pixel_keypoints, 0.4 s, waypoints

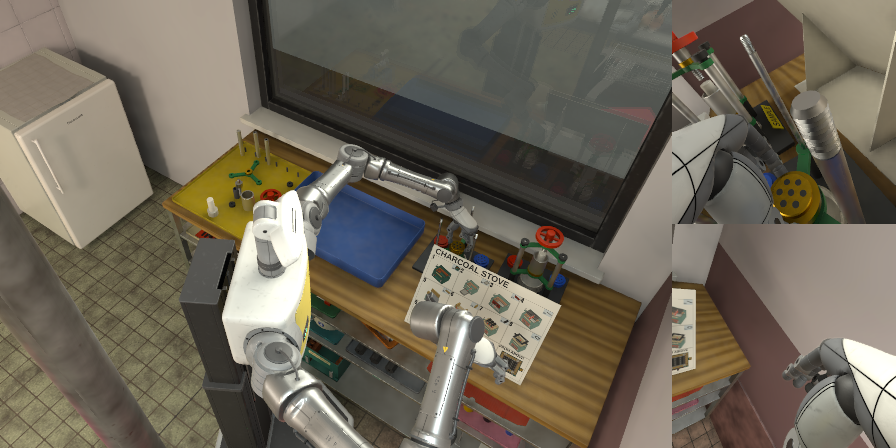R 306 329 1258, 1 68 74, 100 6 -6, 104, tips 9 -10 133, 25 112 135, 6 113 135, -11 113 131. L 442 77 1975, -9 76 64, -80 -44 41, 33, tips 13 -16 134, 17 -80 135, 7 -49 68, -11 -46 60. Base. Camera 2407, -1 -67 -74

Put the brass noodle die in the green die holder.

R641671500t500500500m500500500r500500500 L629494503615529501625536504t500476496i502523494m500500500r500500500 B500500500
